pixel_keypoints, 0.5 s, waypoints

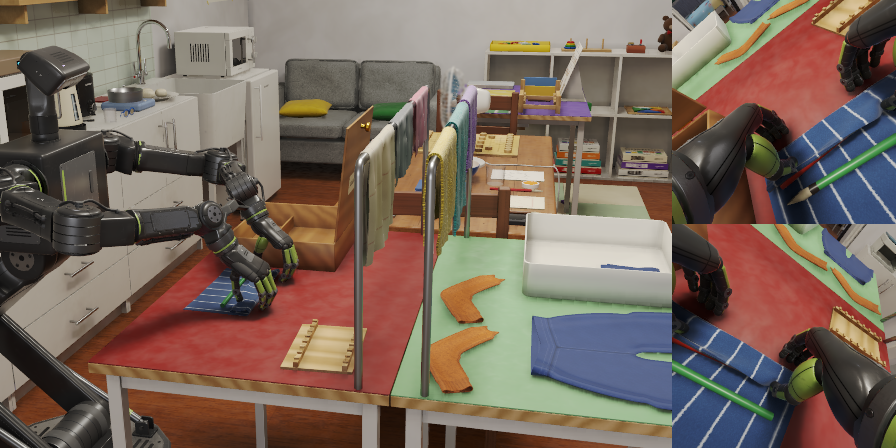R -190 168 1885, -6 89 44, 99 12 -11, 41, tips 15 19 124, 21 75 125, 4 75 125, -12 75 121, -27 77 109. L -156 124 2025, -11 97 20, -95 -16 26, 39, tips 15 -20 124, 21 -74 125, 4 -74 125, -13 -75 122, -27 -76 110. Base. Camera 1527, -1 -95 -30

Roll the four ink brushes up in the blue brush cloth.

R417541499404607500425613500t500505500i500495500m500496500r500494501l500494500 L441504501424571500444578502t500495500i500504500m500504500r500506500l500505500 B500500500
